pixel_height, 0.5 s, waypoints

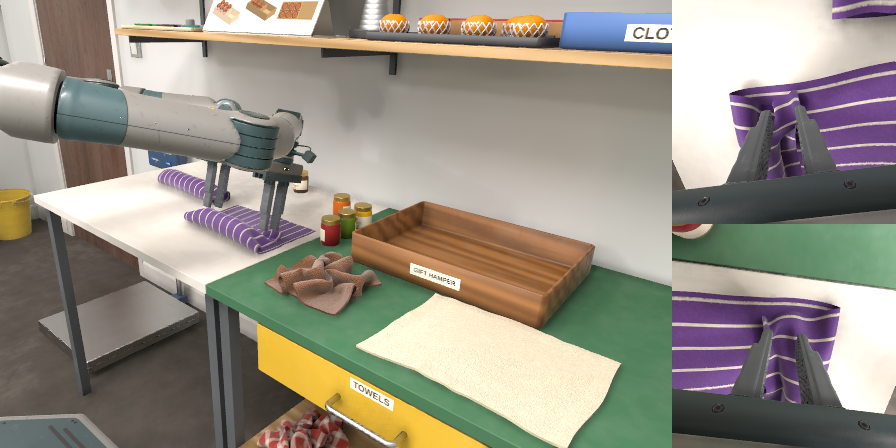R -159 484 1236, -17 97 -20, -63 -26 -73, 28. L -337 482 1393, -17 97 -20, 64 26 73, 28. Base. Camera 529, 1 36 93, 100 -3 0

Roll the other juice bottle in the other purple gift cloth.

R269212078 L213191080 B500500500
